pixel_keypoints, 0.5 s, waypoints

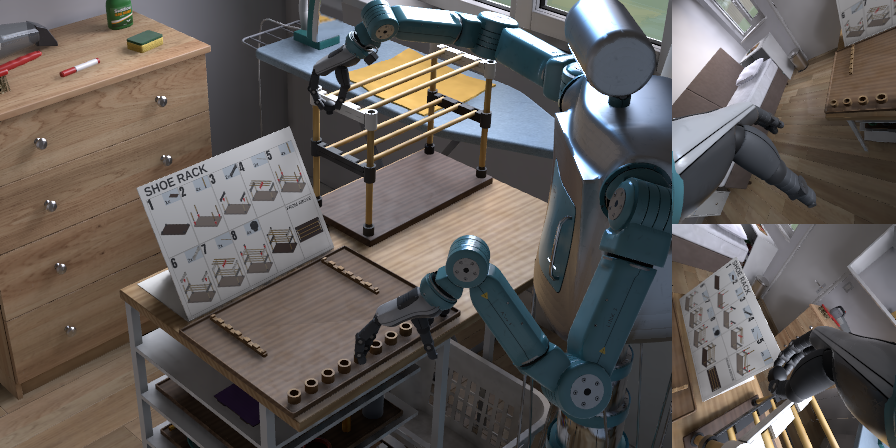R -12 -267 2378, 0 85 52, -97 -12 21, 19, tips 15 31 124, 24 65 125, 6 64 125. L 103 217 1809, 0 85 52, 100 0 1, 96, tips 15 12 123, 21 -106 124, 4 -106 125. Base. Camera 1362, 0 -85 -52

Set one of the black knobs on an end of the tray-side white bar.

R480190526485267526475264526t501513496i498493498m500494498 L562604500 B500500500
